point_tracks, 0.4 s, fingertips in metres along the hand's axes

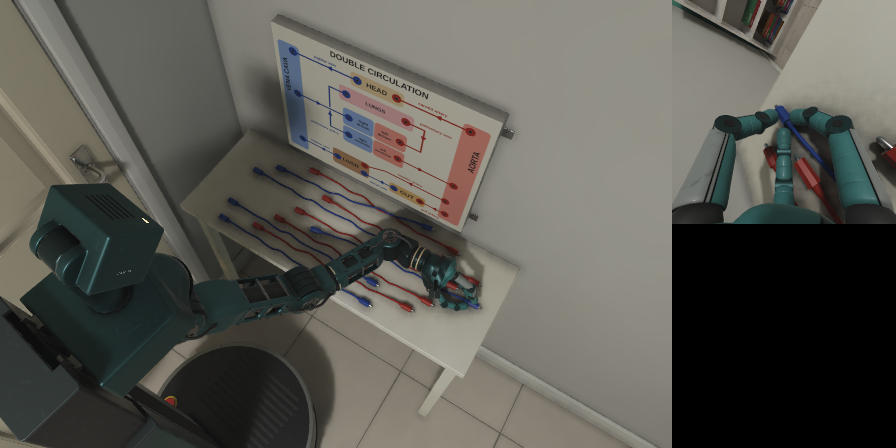R 333 190 1317, 71 65 27, -47 16 87, 17, tips 0 -16 152, 15 8 152, -15 8 152. Base. Camera 1262, -2 -50 -87
0: (435.6, 268.8, 1.284)
1: (472.2, 298.1, 1.301)
2: (462.0, 298.6, 1.333)
3 thumb: (0.000, -0.016, 0.152)
4 index: (0.015, 0.008, 0.152)
5 middle: (-0.015, 0.008, 0.152)
base: (0.000, 0.000, 0.000)

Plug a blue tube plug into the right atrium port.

0: (435.4, 270.7, 1.290)
1: (470.8, 299.9, 1.310)
2: (462.5, 300.3, 1.336)
3 thumb: (0.000, -0.012, 0.152)
4 index: (0.012, 0.007, 0.153)
5 middle: (-0.011, 0.006, 0.153)
